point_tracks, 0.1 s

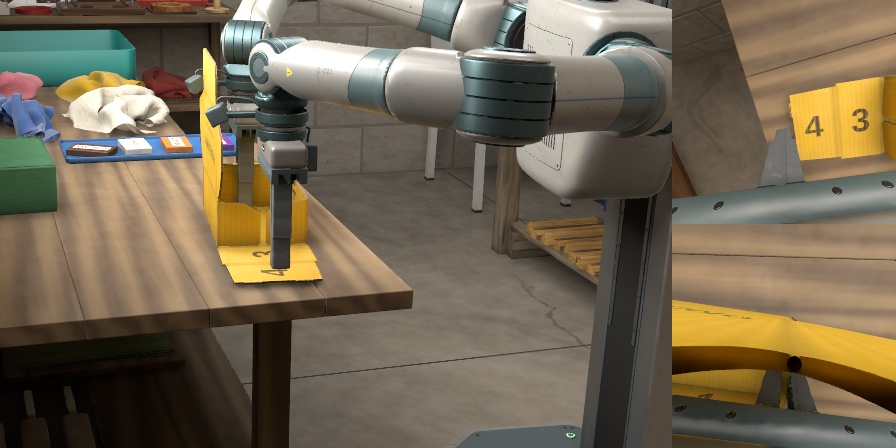R -153 -42 1863, -4 96 29, -20 -29 93, 9. L -75 46 1499, -3 96 27, -20 -27 94, 0. Base. Camera 549, 3 -95 -30
0: (244.4, 126.9, 1.828)
1: (244.2, 200.0, 1.849)
2: (242.0, 195.3, 1.876)
10: (280.5, 170.3, 1.466)
11: (278.2, 255.5, 1.508)
12: (280.4, 260.0, 1.489)
base: (0.000, 0.000, 0.000)

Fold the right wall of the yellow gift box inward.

0: (243.8, 134.1, 1.834)
1: (244.1, 206.3, 1.859)
2: (242.3, 202.2, 1.882)
10: (280.1, 175.2, 1.469)
11: (277.9, 260.1, 1.511)
12: (280.1, 264.6, 1.492)
